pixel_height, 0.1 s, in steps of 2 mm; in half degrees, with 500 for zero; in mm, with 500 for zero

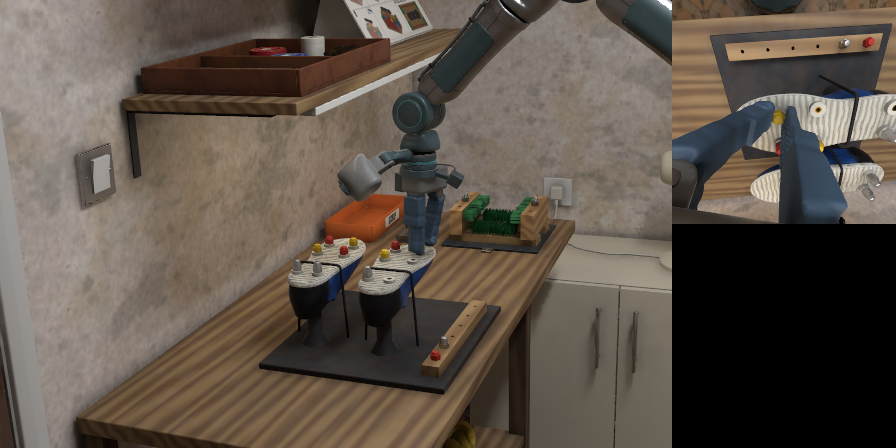R 124 569 1735, -3 100 -5, -69 -6 -72, 14. Camera 1557, -1 29 96, 100 5 0

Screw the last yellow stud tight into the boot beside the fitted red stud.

R416244494501559500496
